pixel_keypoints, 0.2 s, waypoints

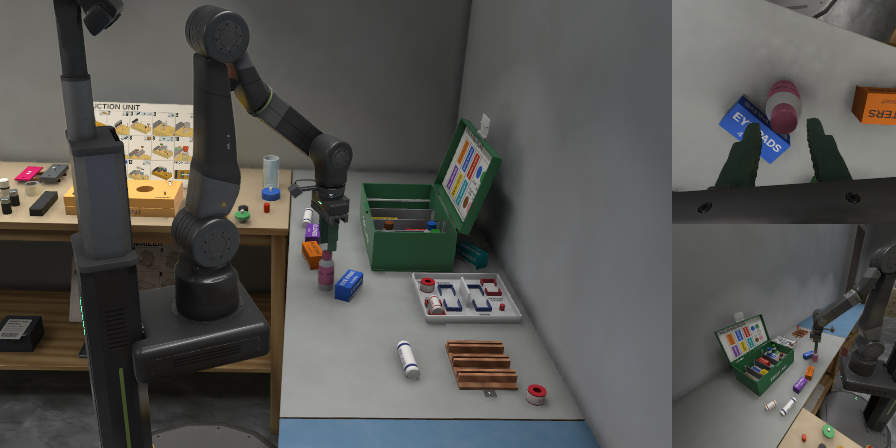R -19 44 1615, -5 91 42, -43 -40 81, 37. Base. Camera 1642, 4 -91 -42

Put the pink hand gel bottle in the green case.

R493469505496545505486530505
